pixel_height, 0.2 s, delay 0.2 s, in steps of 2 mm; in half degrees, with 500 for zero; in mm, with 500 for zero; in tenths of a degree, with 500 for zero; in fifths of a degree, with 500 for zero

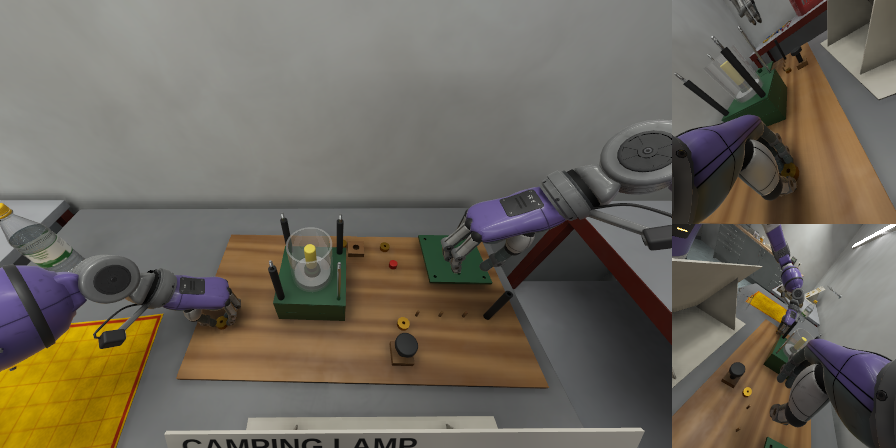R 216 350 241, -7 100 1, -100 -7 6, 32, tips 15 23 124, 24 70 126, 7 70 125, -10 40 66. L -235 533 228, 0 100 0, -94 0 -34, 15, tips 15 -28 124, 24 -59 126, 7 -56 126, -10 -43 56. Base. Head 0 47. Camera 1288, 0 73 68, 100 0 0

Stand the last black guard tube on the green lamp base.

R522271456499502499501t500499500m500500500r500500500 L221318378500500500485t502480494i498511496m499507497r500500500 B500500500
